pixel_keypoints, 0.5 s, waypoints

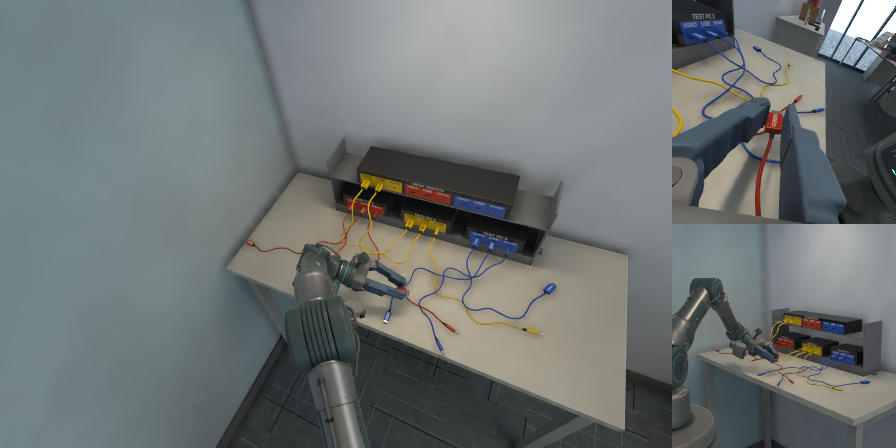R 173 184 959, 94 34 1, -28 77 -57, 19. Base. Camera 945, -13 -63 -77

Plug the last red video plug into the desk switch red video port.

R495571473538567496540578506 B500500500
